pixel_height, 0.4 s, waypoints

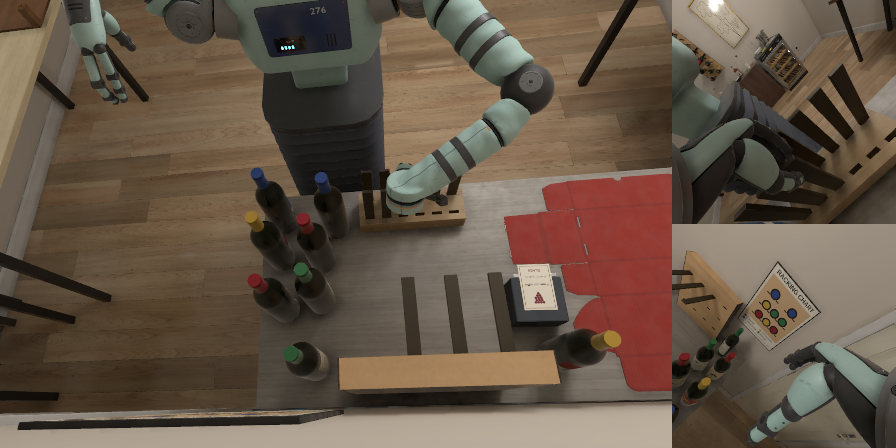R -376 453 461, 0 100 0, 2 0 -100, 81, tips 13 -10 103, 18 89 104, 3 90 105. L 57 931 482, 0 100 1, 2 1 -100, 26, tips 13 -20 105, 18 -59 106, 3 -59 105. Base. Camera 1140, -11 91 39, 99 12 0

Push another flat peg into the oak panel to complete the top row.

R124070686500500500500 L404195170499500500501t500500500 B500500500
